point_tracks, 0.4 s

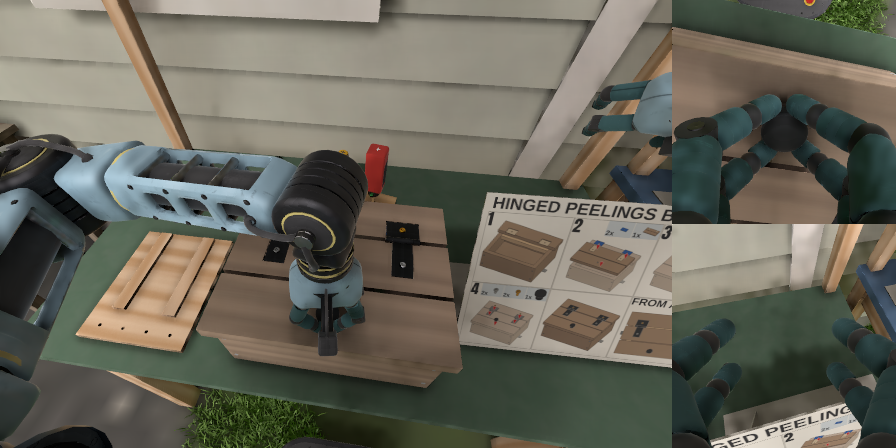R 408 -141 409, 28 -15 95, 94 26 -24, 65, tips 19 -41 131, 19 41 131, -19 41 131, -19 -41 131. L -12 126 417, 0 65 76, -100 3 -3, 3, tips 19 9 130, 19 -10 130, -19 -13 130, -19 13 131. Base. Head 8 49. Camera 580, 0 -65 -76
0: (709.7, 99.8, 0.295)
1: (594.7, 115.6, 0.419)
2: (667.3, 126.7, 0.399)
3: (0.019, -0.041, 0.131)
4: (0.019, 0.041, 0.131)
5: (-0.019, 0.041, 0.131)
6: (-0.019, -0.041, 0.131)
10: (324.5, 266.4, 0.325)
11: (318.8, 312.7, 0.416)
12: (334.8, 312.1, 0.417)
13: (0.019, 0.009, 0.130)
14: (0.019, -0.010, 0.130)
15: (-0.019, -0.013, 0.130)
16: (-0.019, 0.013, 0.131)
base: (0.000, 0.000, 0.000)
head: (0.138, 0.856)

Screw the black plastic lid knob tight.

0: (709.7, 99.7, 0.295)
1: (594.5, 115.5, 0.419)
2: (667.7, 126.6, 0.398)
10: (323.9, 266.0, 0.325)
11: (313.9, 313.6, 0.415)
12: (338.4, 310.8, 0.417)
13: (0.018, 0.019, 0.131)
14: (0.019, -0.018, 0.130)
15: (-0.019, -0.018, 0.131)
16: (-0.019, 0.018, 0.131)
